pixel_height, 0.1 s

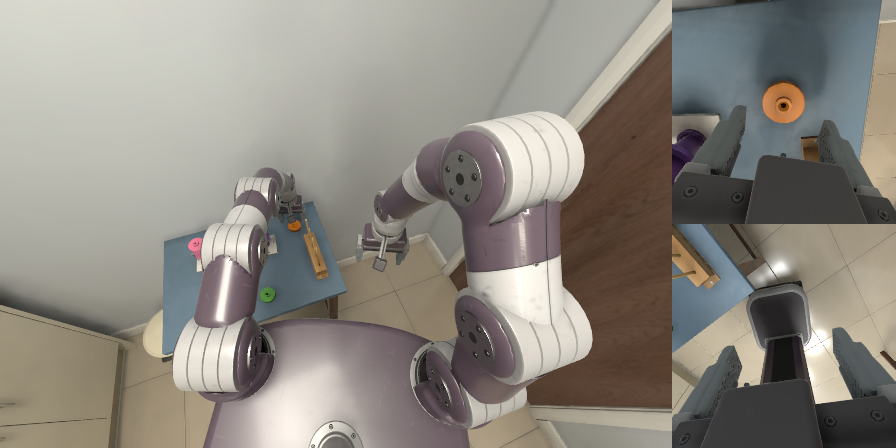R 114 627 317, 0 100 0, 100 0 -9, 94. L -172 848 599, -1 100 6, 100 0 7, 74. Base. Camera 918, 0 83 56, 100 0 0

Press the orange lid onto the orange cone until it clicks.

R378256290500500500500 L292219058500499500500 B500500500
